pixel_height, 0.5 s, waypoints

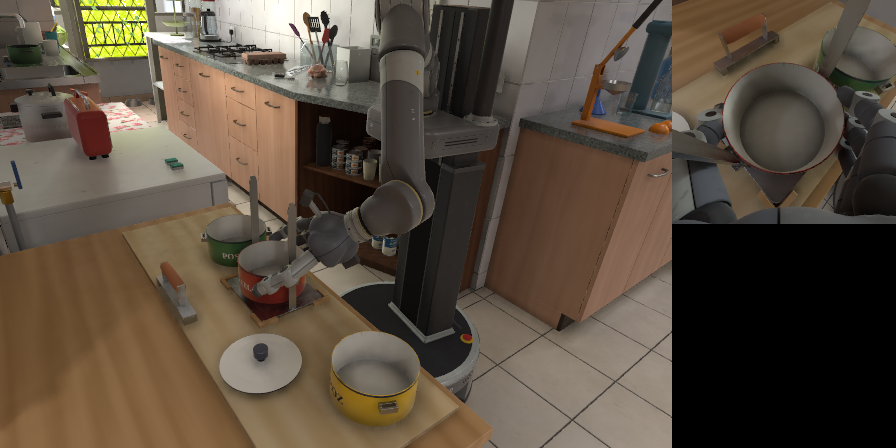R -95 487 748, -80 58 15, 19 0 98, 123, tips 0 -74 177, 30 69 179, 0 72 178, -30 69 179. Camera 559, 2 46 89, 100 -4 0

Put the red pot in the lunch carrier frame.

R276270058500500500503t500498500i500502500m500502500r500502500
